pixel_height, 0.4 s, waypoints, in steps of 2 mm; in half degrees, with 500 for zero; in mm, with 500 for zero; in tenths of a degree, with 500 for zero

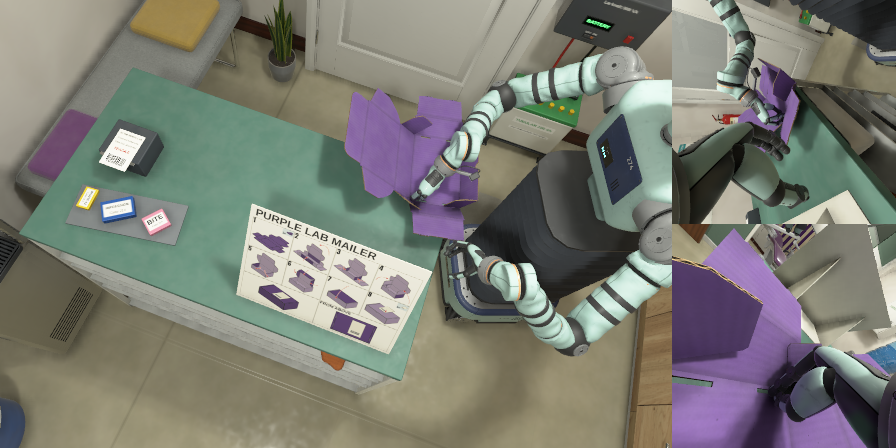R 332 1208 584, -17 99 1, -70 -11 -71, 0, tips 10 35 100, 19 35 103, 3 40 104. L 370 1089 347, -57 82 -5, -5 -10 -99, 45, tips 12 -11 105, 18 -67 106, 3 -68 105. Base. Camera 2101, 7 92 38, 100 -8 0

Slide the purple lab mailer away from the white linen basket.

R418206444499501500500t500498501i502506502m500503502 L450264506500500500501t500500500i500500500m500500500 B500500500
